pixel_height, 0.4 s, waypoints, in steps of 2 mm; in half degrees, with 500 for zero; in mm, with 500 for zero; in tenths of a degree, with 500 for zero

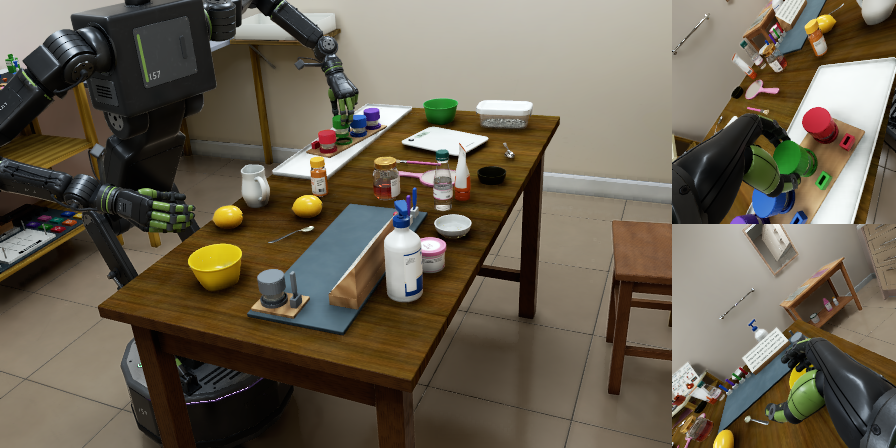R -379 600 1347, 88 26 39, 41 0 -91, 66, tips 15 6 124, 21 87 125, 4 87 125, -12 87 122, -27 88 110. L -41 675 2070, -1 100 0, -44 -1 90, 45, tips 15 -15 125, 24 -76 125, 5 -75 125, -10 -43 56, -22 -42 51. Base. Camera 1514, -4 45 89, 100 9 0

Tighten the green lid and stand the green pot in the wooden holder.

R184203456500500500501t500501500m500501500r500500500l500501500 L341118420500500500485t501474494i498513497m500512497r500500500l500500500 B500500500
